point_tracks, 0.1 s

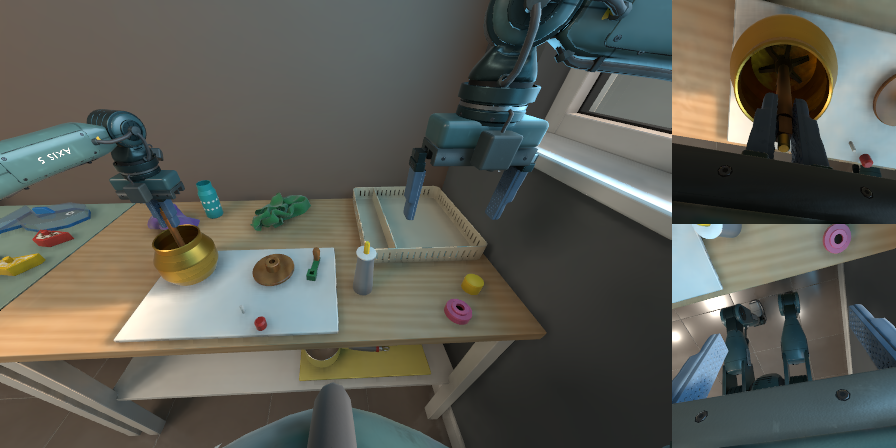R 165 -21 318, 0 80 60, 100 -1 1, 110. L -396 -6 532, -1 80 60, 100 -1 2, 14. Base. Camera 492, 0 -80 -60
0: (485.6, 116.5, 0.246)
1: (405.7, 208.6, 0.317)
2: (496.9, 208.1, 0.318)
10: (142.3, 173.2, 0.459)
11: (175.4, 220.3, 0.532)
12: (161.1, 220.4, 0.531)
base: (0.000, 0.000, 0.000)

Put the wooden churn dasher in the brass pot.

0: (485.7, 116.5, 0.245)
1: (405.8, 208.6, 0.317)
2: (497.0, 208.1, 0.318)
10: (143.7, 176.0, 0.463)
11: (173.7, 222.3, 0.535)
12: (165.1, 222.4, 0.535)
